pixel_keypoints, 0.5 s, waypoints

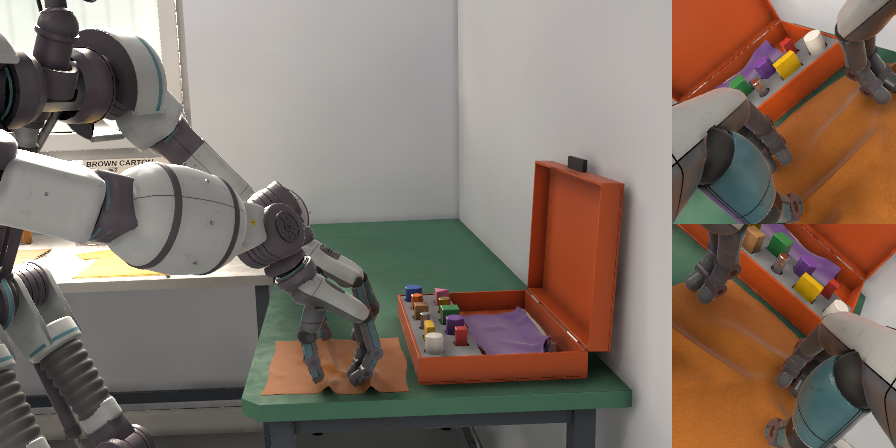R 0 234 1160, -4 99 16, 98 1 19, 37, tips 22 30 153, 29 88 154, 6 86 155. L 10 193 1323, 6 98 18, -99 3 17, 36, tips 22 -30 153, 30 -86 154, 6 -86 154. Camera 461, -4 -98 -18

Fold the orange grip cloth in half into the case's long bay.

R502606499480716499518713500t500500500i500503501m500500500 L501562500488657500521657500t500500499i500500500m500500500
